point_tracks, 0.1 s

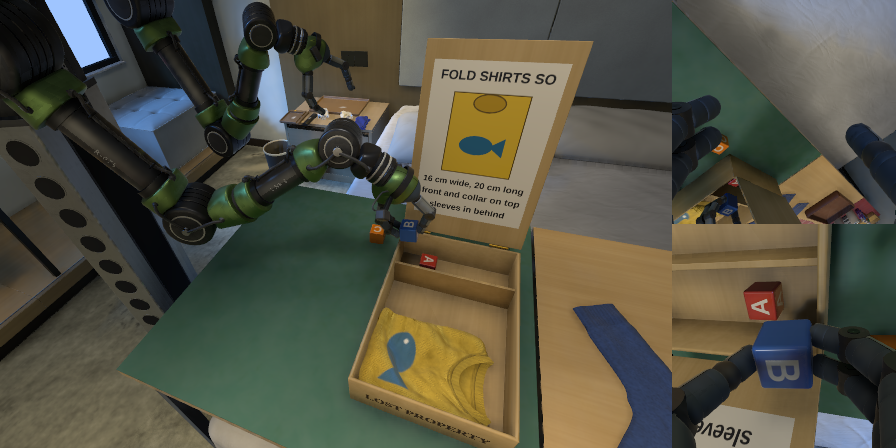R 152 8 702, 36 67 64, -87 1 49, 30, tips 0 -23 144, 12 24 146, -12 24 146. L -4 -328 872, 48 66 57, 77 -63 7, 84, tips 0 51 145, 12 -50 147, -12 -50 147. Base. Camera 607, -7 -75 -66
0: (393.5, 183.7, 0.624)
1: (420.0, 226.9, 0.689)
2: (396.4, 227.0, 0.714)
3: (0.000, -0.023, 0.144)
4: (0.012, 0.024, 0.146)
5: (-0.012, 0.024, 0.146)
10: (309.1, 51.7, 0.803)
11: (349.2, 83.8, 0.876)
12: (317.9, 108.2, 0.868)
13: (0.000, 0.051, 0.145)
14: (0.012, -0.050, 0.147)
15: (-0.012, -0.050, 0.147)
base: (0.000, 0.000, 0.000)

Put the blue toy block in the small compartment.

0: (424.6, 192.2, 0.607)
1: (447.2, 235.7, 0.673)
2: (429.4, 235.8, 0.691)
3: (0.000, -0.003, 0.137)
4: (0.012, 0.005, 0.140)
5: (-0.012, 0.006, 0.140)
10: (309.1, 51.7, 0.803)
11: (349.3, 83.7, 0.876)
12: (317.8, 108.2, 0.868)
13: (0.000, 0.052, 0.145)
